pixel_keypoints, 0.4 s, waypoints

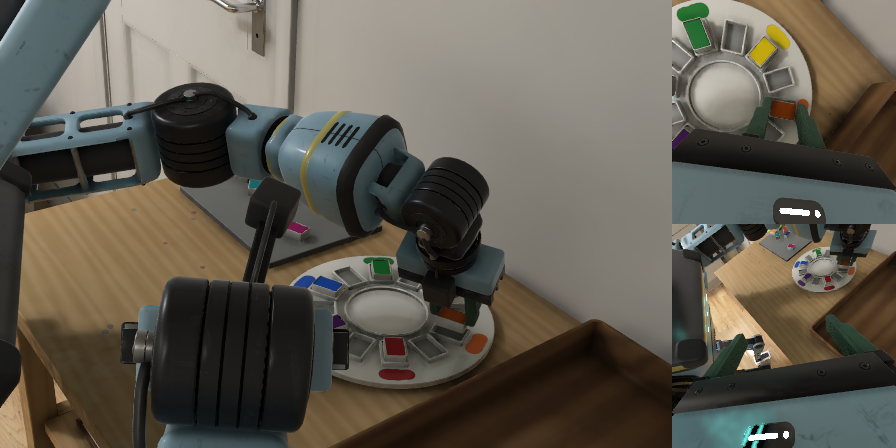R -70 85 616, -10 11 99, 99 3 10, 110. L 142 102 1045, 15 59 79, 89 27 -37, 35. Base. Camera 1474, 6 -86 -50

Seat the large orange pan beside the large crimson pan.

R400684500 L611547505635641505596622503 B500500500
